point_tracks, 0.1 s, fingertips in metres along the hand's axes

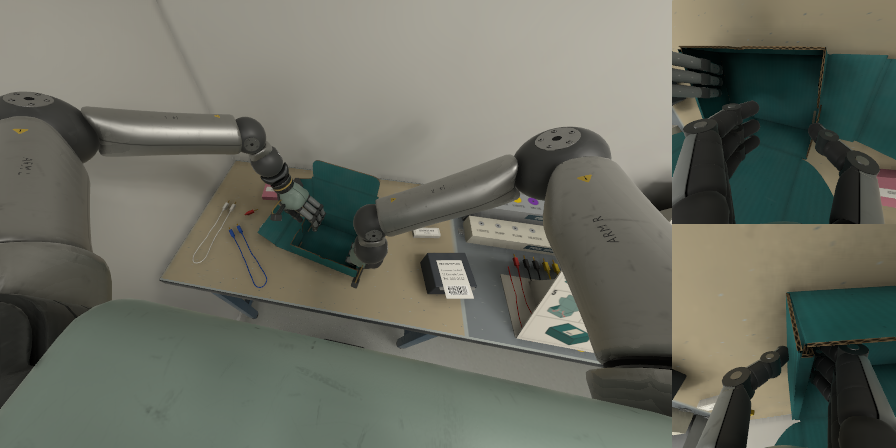R 95 116 727, 7 28 96, -93 -32 16, 3, tips 0 -1 142, 23 21 145, 0 20 146, -23 19 146. L -89 -13 718, 35 61 71, -84 -14 53, 57, tips 0 38 145, 23 -37 147, 0 -36 147, -23 -36 146. Base. Head 11 56. Camera 703, 0 -56 -83
0: (366.5, 253.3, 0.612)
1: (367.6, 259.9, 0.725)
2: (360.8, 257.5, 0.729)
3 thumb: (0.000, -0.001, 0.142)
4 index: (0.023, 0.021, 0.145)
5 middle: (0.000, 0.020, 0.146)
6 ring: (-0.023, 0.019, 0.146)
10: (288.6, 192.6, 0.632)
11: (298.2, 217.5, 0.738)
12: (316.6, 220.7, 0.697)
13 thumb: (0.000, 0.038, 0.145)
14 index: (0.023, -0.037, 0.147)
15 middle: (0.000, -0.036, 0.147)
16 ring: (-0.023, -0.036, 0.146)
base: (0.000, 0.000, 0.000)
head: (0.193, 0.977)

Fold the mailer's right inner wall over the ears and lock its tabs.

0: (374.7, 250.0, 0.617)
1: (373.6, 256.7, 0.731)
2: (367.6, 254.9, 0.734)
3 thumb: (0.000, 0.024, 0.125)
4 index: (0.023, 0.007, 0.141)
5 middle: (0.000, 0.003, 0.140)
6 ring: (-0.023, 0.003, 0.140)
10: (276.9, 188.2, 0.627)
11: (287.5, 214.4, 0.732)
12: (306.3, 216.1, 0.695)
14 index: (0.023, -0.036, 0.147)
15 middle: (0.000, -0.036, 0.146)
16 ring: (-0.023, -0.036, 0.147)
